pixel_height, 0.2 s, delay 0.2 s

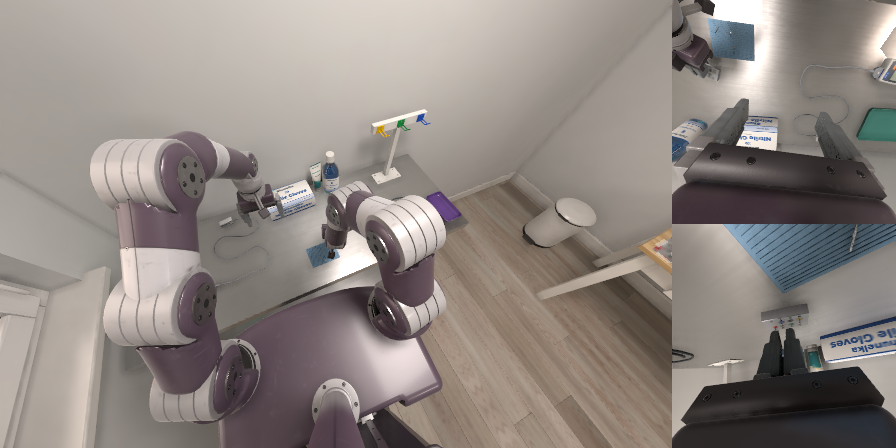R -10 816 498, -4 74 68, -100 0 -6, 8. L -228 605 402, 0 100 0, -94 0 -33, 94. Camera 858, 0 85 53, 100 0 0

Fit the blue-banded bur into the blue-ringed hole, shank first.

R333221096500500500515 L265216253500500500500
